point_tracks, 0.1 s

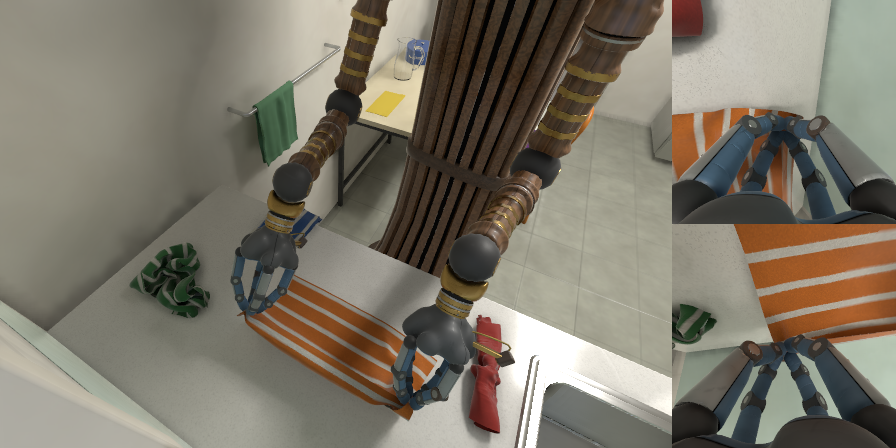R -184 176 747, -34 93 17, 23 25 -94, 2, tips 0 -7 178, 14 -1 180, 0 14 180, -14 -2 181. L 142 319 628, -33 93 17, 35 29 -89, 1, tips 0 10 179, 11 1 179, 0 -11 179, -13 -4 178. Camera 1701, 0 -67 -75
0: (268.1, 253.0, 0.727)
1: (251.6, 300.4, 0.757)
2: (251.6, 305.1, 0.737)
3: (0.000, -0.007, 0.178)
4: (0.014, -0.001, 0.180)
5: (0.000, 0.014, 0.180)
6: (-0.014, -0.002, 0.181)
10: (436.6, 338.7, 0.608)
11: (414.9, 399.3, 0.619)
12: (408.6, 390.8, 0.638)
13: (0.000, 0.010, 0.179)
14: (0.011, 0.001, 0.179)
15: (0.000, -0.011, 0.179)
16: (-0.013, -0.004, 0.178)

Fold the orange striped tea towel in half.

0: (266.3, 257.4, 0.727)
1: (249.9, 304.9, 0.756)
2: (249.9, 309.3, 0.737)
3: (0.000, -0.004, 0.176)
4: (0.005, 0.000, 0.175)
5: (0.000, 0.005, 0.175)
6: (-0.003, 0.000, 0.175)
10: (434.7, 343.9, 0.608)
11: (412.8, 404.2, 0.619)
12: (406.9, 396.0, 0.637)
13: (0.000, -0.006, 0.169)
14: (-0.011, 0.000, 0.164)
15: (0.000, 0.012, 0.164)
16: (0.008, 0.000, 0.165)
